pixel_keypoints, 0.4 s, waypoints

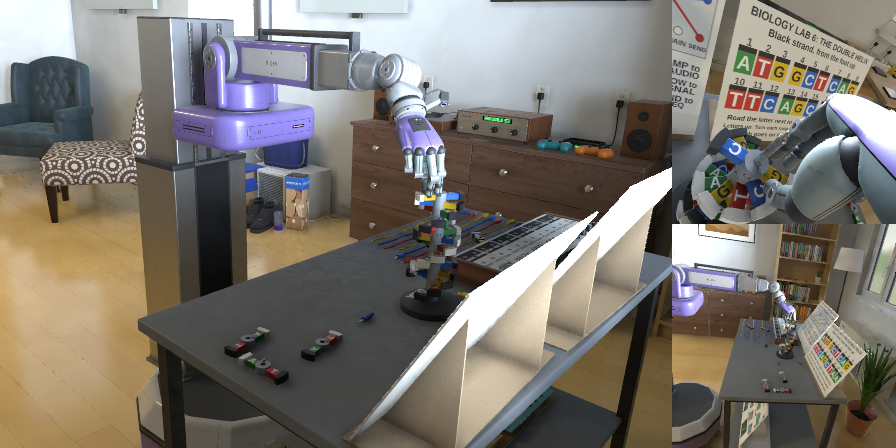R 175 -68 1117, 7 95 31, 23 29 -93, 18, tips 14 31 122, 24 65 123, 6 64 123, -8 29 65, -18 31 57. Base. Camera 525, 3 -95 -31

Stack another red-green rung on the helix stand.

R569340474567435480574444468t501494500i500505500m501507500r499503510l500500511 B500500500
